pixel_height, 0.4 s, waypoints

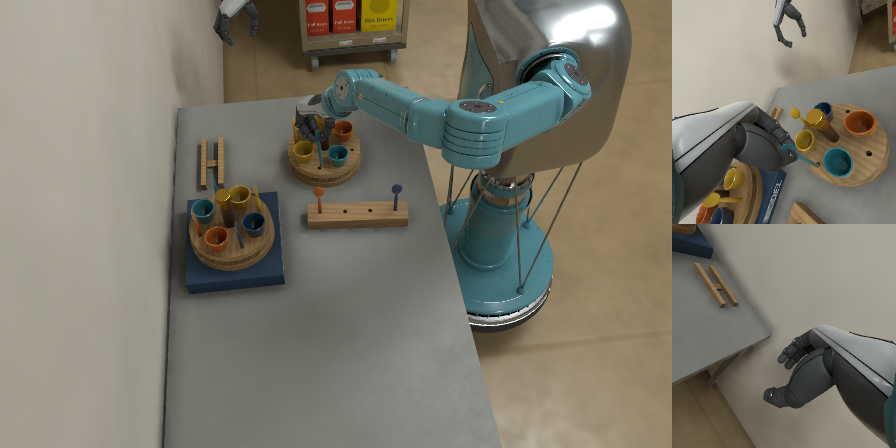R -256 1033 1328, 1 100 0, -90 1 -43, 44, tips 15 17 125, 21 76 126, 5 76 125. L -57 1018 970, 0 100 0, 86 0 -52, 1, tips 16 -39 124, 21 -55 125, 4 -55 125. Base. Camera 1170, -1 81 59, 100 2 0

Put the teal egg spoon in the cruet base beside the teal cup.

R240034137500500500501t500500500i500500500m500500501 L316135150500497501499t501491497i499506497m500503499 B500500500
